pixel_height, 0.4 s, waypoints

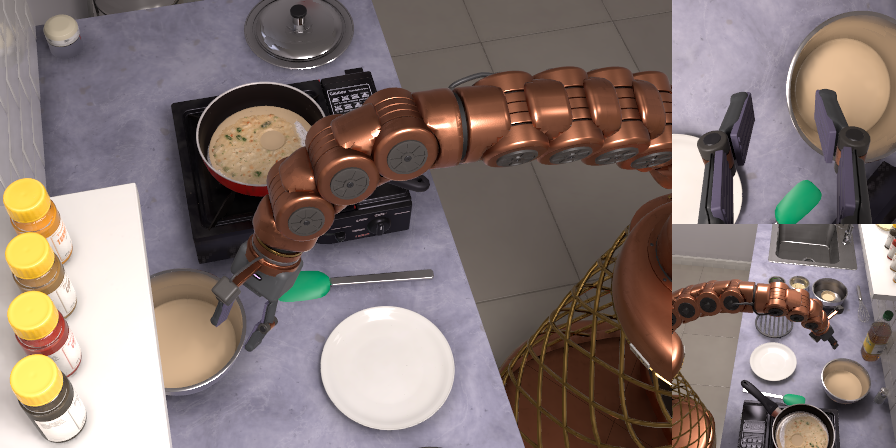R -119 1095 547, -38 87 -31, -80 -14 58, 43. Camera 1300, 1 84 54, 100 -1 0

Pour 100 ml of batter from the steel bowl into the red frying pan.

R209351163512500500500
